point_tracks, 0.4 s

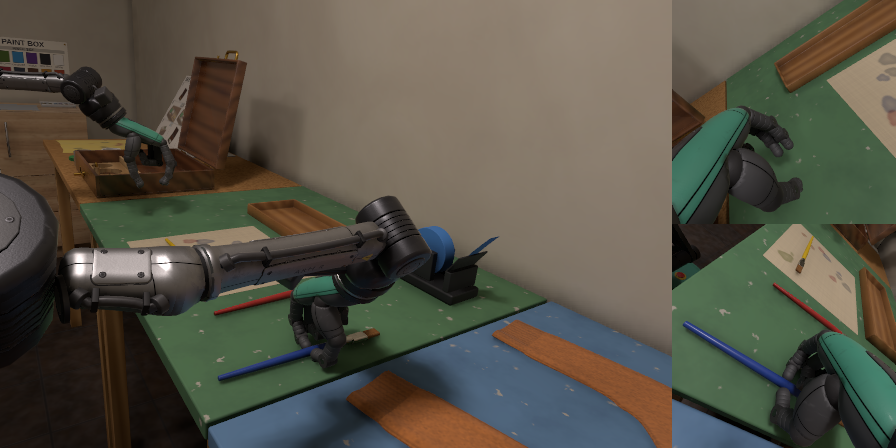R -30 168 592, -8 95 30, -54 -30 79, 1, tips 17 34 106, 18 58 107, 7 43 69, -10 40 62, -21 39 55. L -391 -93 1002, 4 97 22, -82 16 -55, 34, tips 15 -22 124, 24 -71 125, 6 -71 125, -10 -40 66, -21 -39 60. Base. Camera 1120, 8 -95 -31
0: (318.0, 269.0, 0.555)
1: (315.6, 361.6, 0.583)
2: (307.1, 352.7, 0.600)
3: (0.017, 0.034, 0.106)
4: (0.018, 0.058, 0.107)
5: (0.007, 0.043, 0.069)
6: (-0.010, 0.040, 0.062)
7: (-0.021, 0.039, 0.055)
10: (143.8, 121.3, 0.975)
11: (137.9, 180.4, 0.987)
12: (164.0, 177.7, 1.017)
13: (0.015, -0.022, 0.124)
14: (0.024, -0.071, 0.125)
15: (0.006, -0.071, 0.125)
16: (-0.010, -0.040, 0.066)
17: (-0.021, -0.039, 0.060)
base: (0.000, 0.000, 0.000)

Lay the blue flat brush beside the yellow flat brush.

0: (316.7, 254.5, 0.554)
1: (313.8, 348.4, 0.581)
2: (306.1, 340.2, 0.597)
3: (0.018, 0.037, 0.105)
4: (0.019, 0.055, 0.106)
5: (0.007, 0.043, 0.065)
6: (-0.010, 0.041, 0.059)
7: (-0.021, 0.040, 0.053)
10: (144.0, 121.3, 0.975)
11: (137.9, 180.4, 0.987)
12: (164.3, 177.7, 1.017)
15: (0.006, -0.070, 0.125)
